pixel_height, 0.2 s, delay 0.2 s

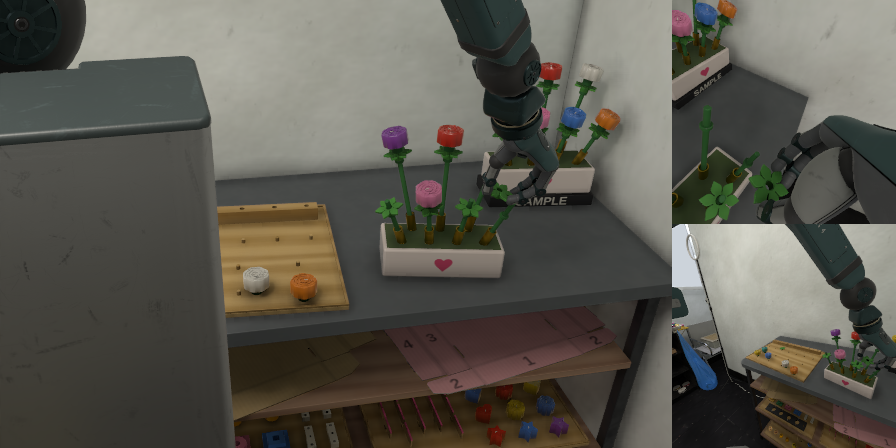R 259 480 911, -31 91 28, 95 30 9, 27, tips 15 23 125, 24 69 126, 6 60 125. Base. Camera 669, 1 51 86, 100 -2 0

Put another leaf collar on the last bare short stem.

R525194167501506503485t500503499i500499500m500498499 B500500500
